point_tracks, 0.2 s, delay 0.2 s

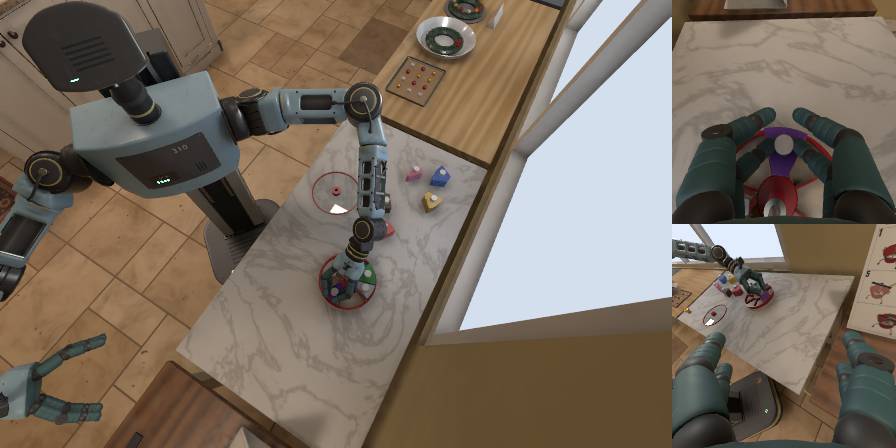R -461 292 574, 82 4 57, 2 100 -9, 112, tips 19 -66 131, 19 66 131, -19 66 131, -19 -66 131. L -7 194 844, -42 82 39, -82 -53 21, 15, tips 19 16 131, 19 -16 131, -19 -16 131, -19 16 131. Base. Camera 946, 1 -39 -92
0: (3.5, 393.2, 0.506)
1: (96.3, 340.0, 0.580)
2: (92.3, 411.7, 0.567)
3: (0.019, -0.066, 0.131)
4: (0.019, 0.066, 0.131)
5: (-0.019, 0.066, 0.131)
6: (-0.019, -0.066, 0.131)
10: (351.3, 258.9, 0.797)
11: (327.2, 288.2, 0.848)
12: (337.6, 295.4, 0.840)
13: (0.019, 0.016, 0.131)
14: (0.019, -0.016, 0.131)
15: (-0.019, -0.016, 0.131)
16: (-0.019, 0.016, 0.131)
base: (0.000, 0.000, 0.000)

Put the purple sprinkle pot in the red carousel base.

0: (3.4, 393.2, 0.506)
1: (96.3, 340.0, 0.580)
2: (92.3, 411.7, 0.567)
10: (351.1, 259.2, 0.801)
11: (324.9, 286.8, 0.852)
12: (339.7, 297.1, 0.842)
13: (0.019, 0.024, 0.131)
14: (0.019, -0.023, 0.131)
15: (-0.019, -0.013, 0.126)
16: (-0.019, 0.014, 0.127)
